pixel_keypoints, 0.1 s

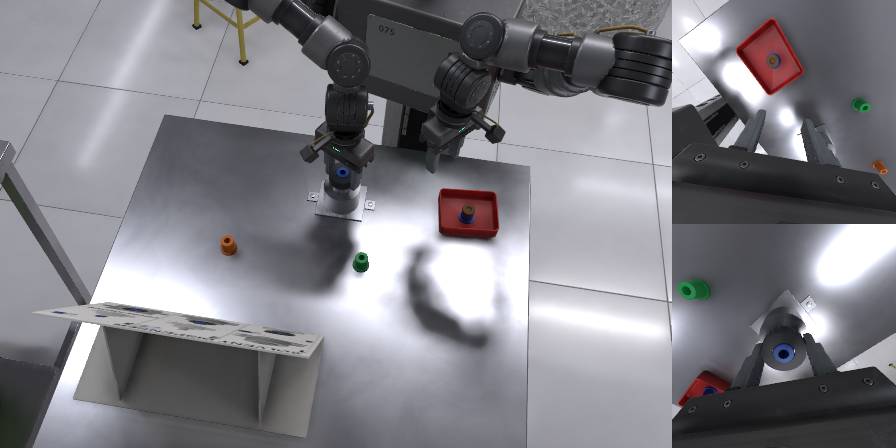R 13 -98 1408, -3 54 84, -78 -54 32, 53. L 205 -126 1340, -3 55 84, -77 52 -37, 50. Camera 1218, 2 -54 -84

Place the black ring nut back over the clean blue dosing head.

R507372504518439506493419502
